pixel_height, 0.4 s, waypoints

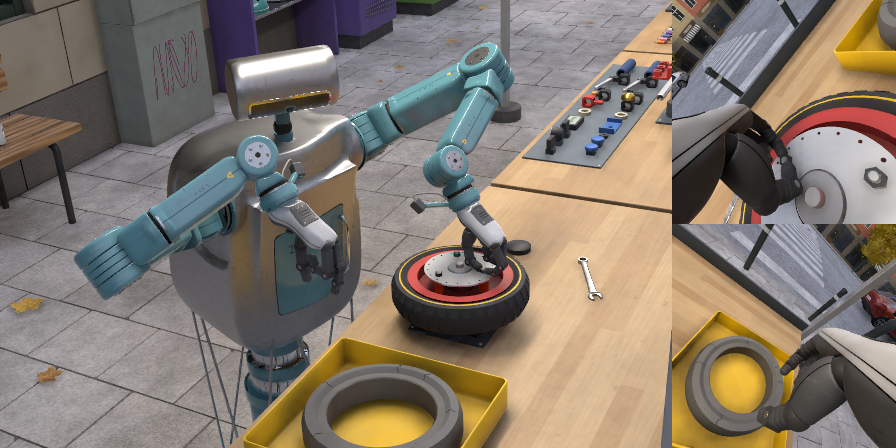R -83 748 1326, 0 100 0, 72 0 -69, 32, tips 16 15 124, 15 79 126, 6 44 74. L 220 905 1586, 0 100 1, -71 -1 70, 2, tips 19 -33 106, 19 -57 107, 7 -43 69. Base. Camera 1020, -3 44 90, 100 8 0

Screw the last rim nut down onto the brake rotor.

R319280271500500500499t500500500m500500499 L485274114500582501499t499496499i501504499m500500497 B500500500
